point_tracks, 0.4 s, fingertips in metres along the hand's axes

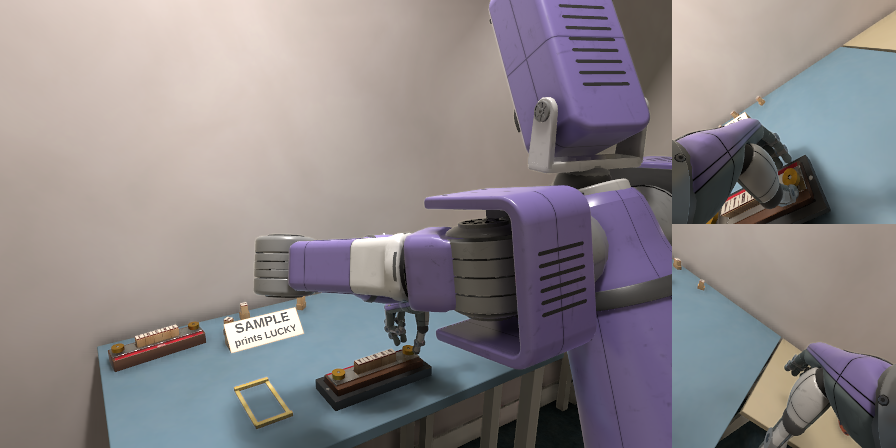R 462 61 1150, 1 96 27, -49 -23 84, 96, tips 15 -12 123, 21 106 124, 4 106 125, -13 107 122. L 149 244 967, 2 96 27, 58 21 -79, 31, tips 15 -24 124, 24 -70 125, 6 -70 126, -10 -40 66. Base. Camera 561, -1 -96 -27
0: (528.3, 200.2, 1.118)
1: (543.8, 254.7, 1.102)
2: (504.7, 241.6, 1.199)
3 thumb: (0.015, -0.012, 0.123)
4 index: (0.021, 0.106, 0.124)
5 middle: (0.004, 0.106, 0.125)
6 ring: (-0.013, 0.107, 0.122)
10: (408.1, 287.6, 0.934)
11: (415.9, 346.6, 0.947)
12: (398.6, 336.4, 0.987)
13 thumb: (0.015, -0.024, 0.124)
14 index: (0.024, -0.070, 0.125)
15 middle: (0.006, -0.070, 0.126)
16 ring: (-0.010, -0.040, 0.066)
base: (0.000, 0.000, 0.000)

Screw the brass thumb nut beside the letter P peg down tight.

0: (528.2, 200.2, 1.118)
1: (543.7, 254.8, 1.102)
2: (504.6, 241.7, 1.199)
10: (408.6, 291.6, 0.935)
11: (414.8, 349.0, 0.953)
12: (399.3, 341.7, 0.982)
13 thumb: (0.015, -0.027, 0.124)
14 index: (0.024, -0.062, 0.125)
15 middle: (0.006, -0.062, 0.126)
16 ring: (-0.010, -0.040, 0.065)
